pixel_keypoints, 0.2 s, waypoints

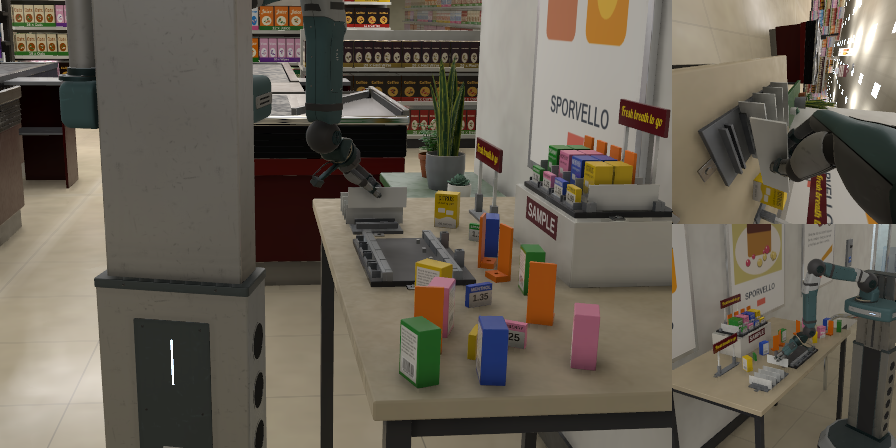R 94 -76 2026, 71 65 28, -13 -27 95, 0, tips 15 39 125, 22 54 126, 4 53 126. Base. Camera 1348, 1 -97 -24

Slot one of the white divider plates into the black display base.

R503374496539427495538424495t501508498i499495498m500496498 B500500500
